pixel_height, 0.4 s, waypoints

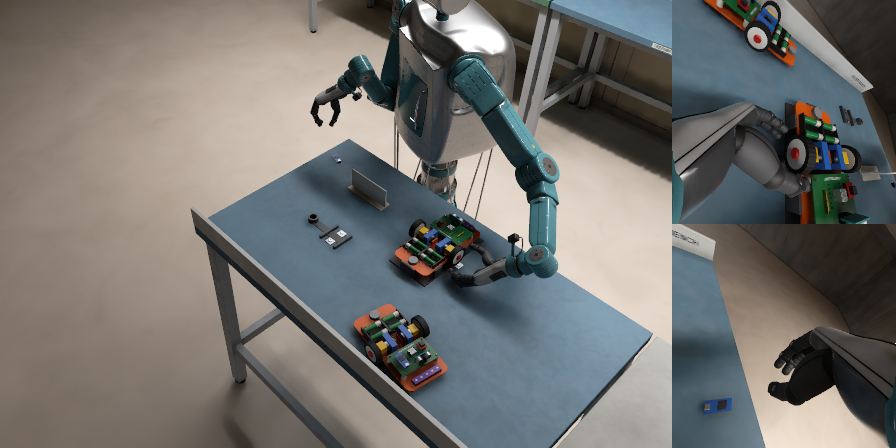R -38 1266 1804, -4 100 -8, -99 -3 16, 21, tips 15 29 124, 24 65 125, 6 65 125. L 349 1339 1250, -52 26 81, 61 -54 57, 75, tips 15 -2 124, 24 -92 126, 6 -92 125. Base. Camera 1389, 0 69 72, 100 0 0

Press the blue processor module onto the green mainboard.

R325121123500500500501i500501500m500500500 L466256067500500500499t500499500i500500500m500500500 B500500500
